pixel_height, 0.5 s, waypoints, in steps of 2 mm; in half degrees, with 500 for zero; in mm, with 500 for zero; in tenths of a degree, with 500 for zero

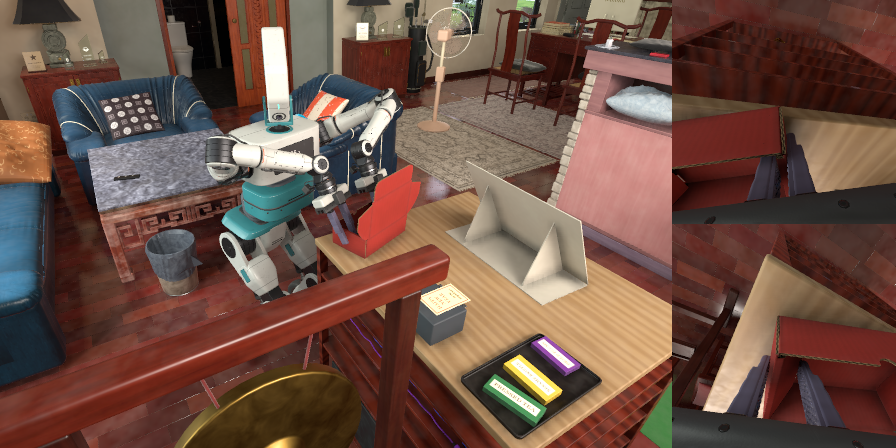R 44 779 1169, 40 88 -24, 64 -8 77, 40. L 178 798 1326, 34 89 -30, 67 -1 74, 9. Base. Camera 1680, 0 53 85, 100 0 0

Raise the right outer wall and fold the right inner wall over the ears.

R347242442494505507484 L383216441500500501492 B500500500
